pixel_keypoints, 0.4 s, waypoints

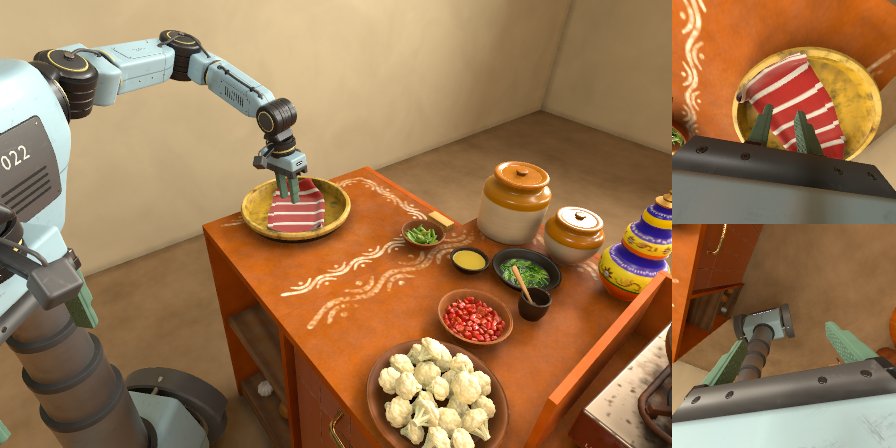R -265 128 399, 0 81 59, -16 58 -80, 110. L -117 -71 1113, 8 82 56, -73 -33 59, 31. Camera 1486, 0 -81 -59

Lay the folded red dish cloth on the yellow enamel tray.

R148561501 L481417472477473479487489474
